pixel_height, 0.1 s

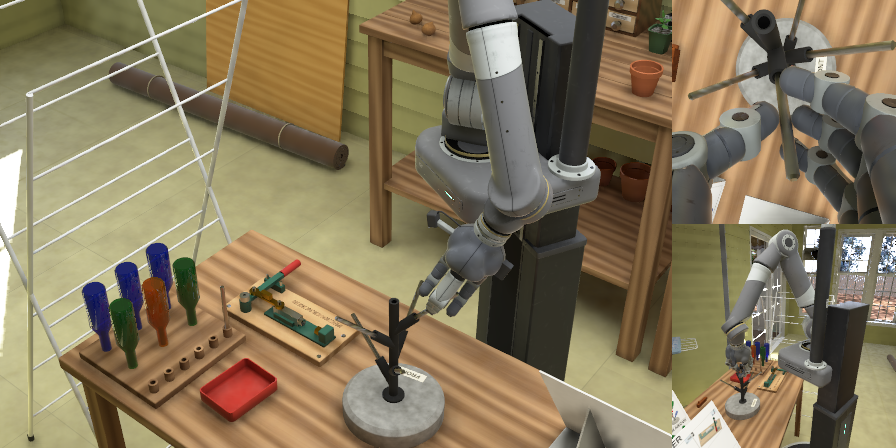R 152 1089 1303, -43 90 13, 47 10 88, 9, tips 0 -16 175, 30 6 176, 0 16 178, -30 8 176. Base. Camera 1388, -2 58 82, 100 3 0

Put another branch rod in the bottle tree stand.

R438299300500500500521t500488501i500518501m500511500r500516501 B500500500
